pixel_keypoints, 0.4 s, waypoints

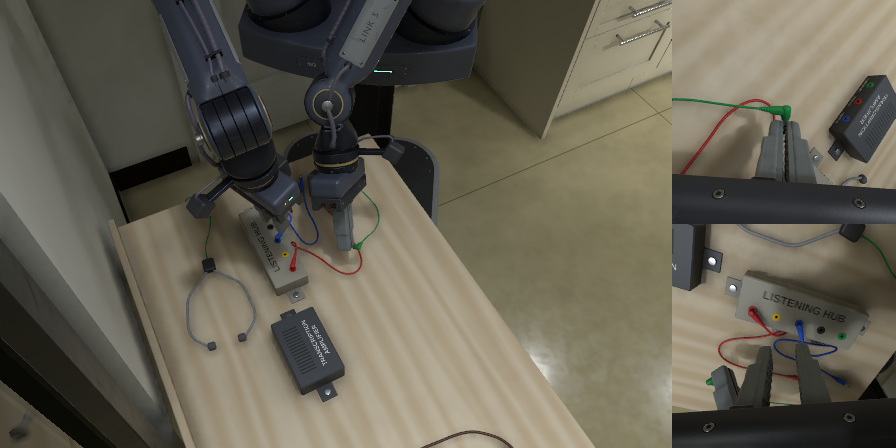R -92 -8 916, 12 49 86, -76 -52 40, 20. L 14 27 960, 10 91 39, -36 40 -84, 2. Camera 1667, 0 -57 -82

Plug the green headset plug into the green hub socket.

R403396482435475485422448488 L470379534477496503484493496
